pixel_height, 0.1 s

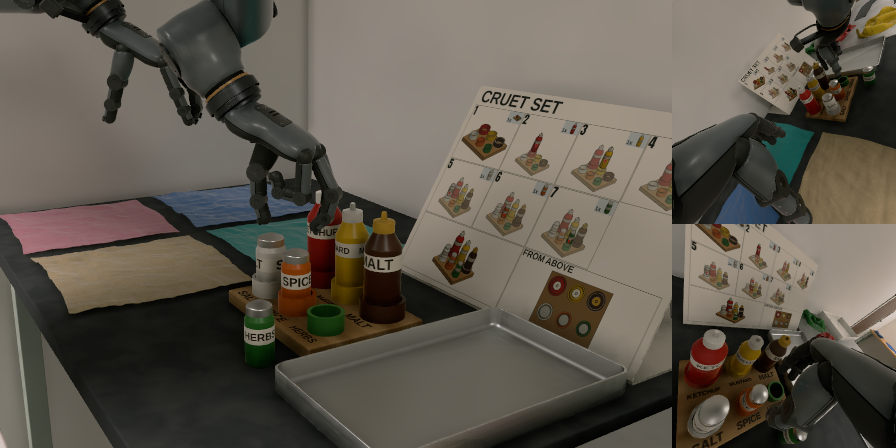R -49 244 874, 1 100 1, 96 0 -28, 51, tips 16 13 124, 27 80 125, 6 81 125, -13 40 66. L -267 165 1119, 1 100 1, -100 1 6, 96, tips 17 13 122, 29 -106 123, 6 -107 125, -18 -107 121. Base. Camera 390, 0 28 96, 100 -1 0

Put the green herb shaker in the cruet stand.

R279224143500500500502t500499500i500501500m500501500r500500500 L149114224500500500500 B500500500
